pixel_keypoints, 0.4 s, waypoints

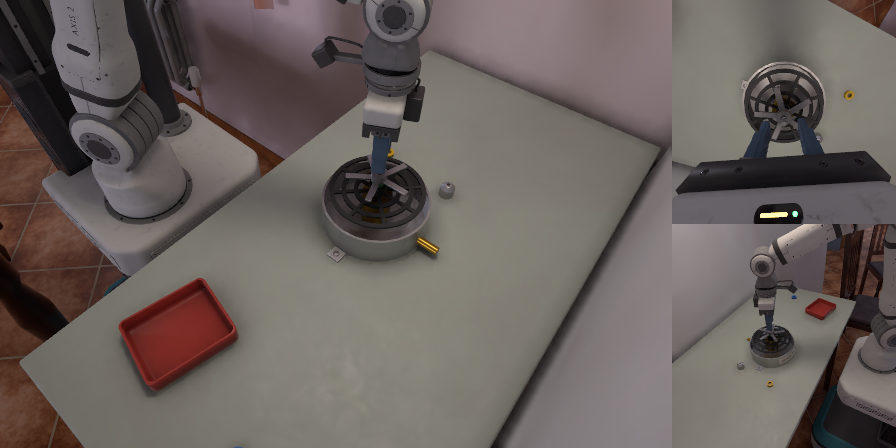R 67 -103 660, -1 62 78, 23 -76 61, 39. Camera 604, 1 -62 -79

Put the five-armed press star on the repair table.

R551321543541431547545405527
